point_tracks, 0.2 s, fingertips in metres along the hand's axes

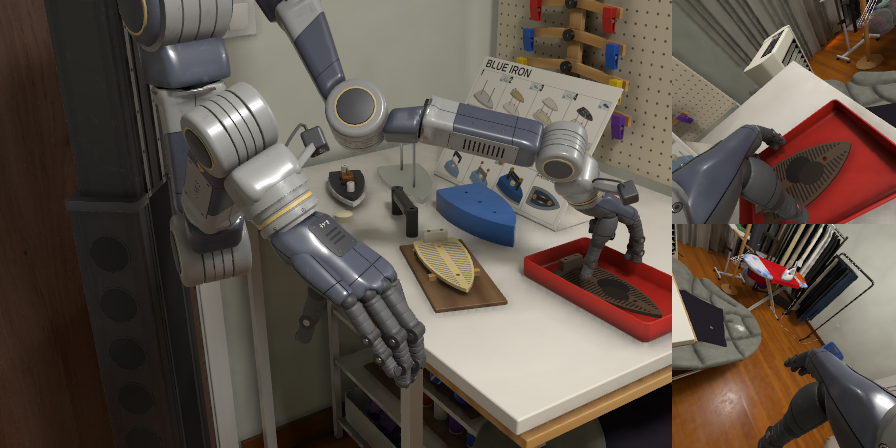R 20 117 726, 4 91 41, 87 16 -46, 96, tips 15 -12 123, 21 106 124, 4 106 125, -13 107 122, -28 104 102. L 439 63 1215, 4 91 41, -87 24 -44, 92, tips 15 7 125, 23 -100 125, 6 -100 125, -10 -40 66, -22 -40 59. Base. Camera 1441, -4 -91 -41
0: (352.0, 231.3, 0.677)
1: (304.4, 331.6, 0.752)
2: (412.3, 360.1, 0.699)
3 thumb: (0.015, -0.012, 0.123)
4 index: (0.021, 0.106, 0.124)
5 middle: (0.004, 0.106, 0.125)
6 ring: (-0.013, 0.107, 0.122)
7 little: (-0.028, 0.104, 0.102)
10: (617.8, 192.5, 1.166)
11: (584.4, 271.5, 1.190)
12: (633.8, 253.4, 1.239)
13 thumb: (0.015, 0.007, 0.125)
14 index: (0.023, -0.100, 0.125)
15 middle: (0.006, -0.100, 0.125)
16 ring: (-0.010, -0.040, 0.066)
17 little: (-0.022, -0.040, 0.059)
base: (0.000, 0.000, 0.000)

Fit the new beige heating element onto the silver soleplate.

0: (351.9, 231.4, 0.677)
1: (304.3, 331.8, 0.752)
2: (412.3, 360.3, 0.699)
10: (608.7, 172.0, 1.158)
11: (574.5, 251.5, 1.183)
12: (626.0, 234.8, 1.230)
13 thumb: (0.016, 0.007, 0.124)
14 index: (0.023, -0.101, 0.125)
17 little: (-0.021, -0.040, 0.058)
